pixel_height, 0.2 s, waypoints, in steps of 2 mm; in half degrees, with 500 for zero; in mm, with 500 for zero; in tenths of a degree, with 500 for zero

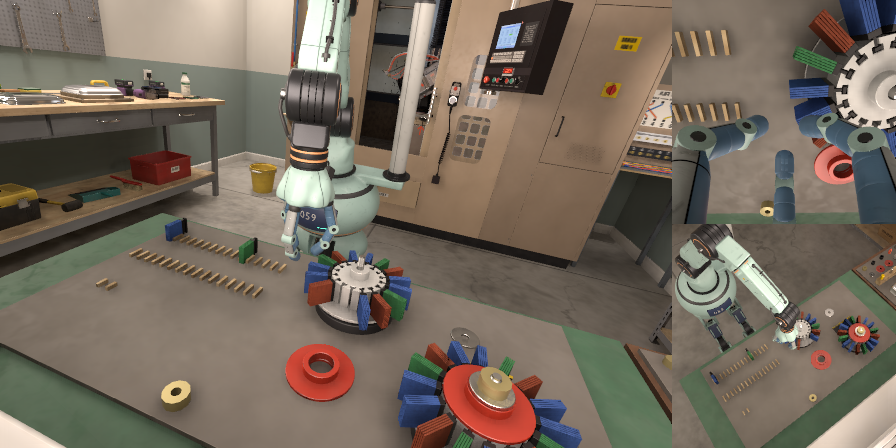R -29 283 529, 0 100 3, 62 2 -78, 32, tips 0 -24 146, 20 12 146, -20 12 146. Base. Camera 1208, 5 40 92, 99 -11 0

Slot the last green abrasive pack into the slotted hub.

R280236459500478500501t500500500i501500500m499500500 B500500500
